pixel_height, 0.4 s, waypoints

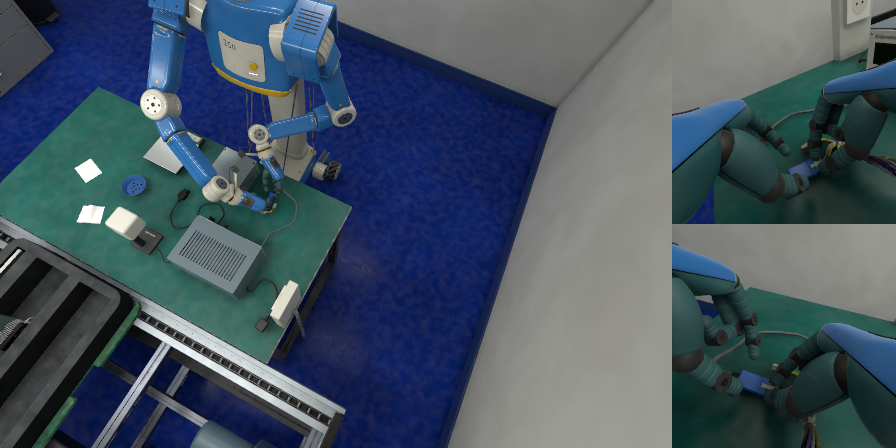R -211 1279 626, 29 87 41, 82 0 -58, 0, tips 17 35 124, 21 55 125, 6 45 63. L -190 1257 664, -20 89 -42, -84 6 54, 18, tips 17 -23 125, 15 -68 125, 6 -44 65. Base. Camera 1297, 4 92 39, 100 -5 0

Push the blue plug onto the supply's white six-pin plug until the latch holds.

R267201017500477500500t502517494i499483492m500500501 L271181090500500500502t498500500i500497500m500501509 B500500500
